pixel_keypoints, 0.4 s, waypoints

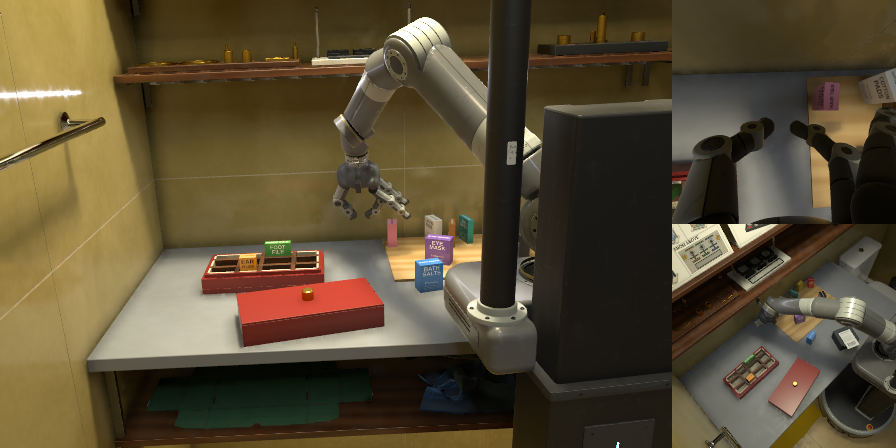R 71 -32 1661, 9 74 66, 99 -5 -9, 20, tips 0 -25 174, 30 119 162, 0 18 175, -30 122 159. Camera 606, -4 -95 -31

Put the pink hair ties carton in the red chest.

R552426528544476528564475525t500495502i500505495m500511503r500504498
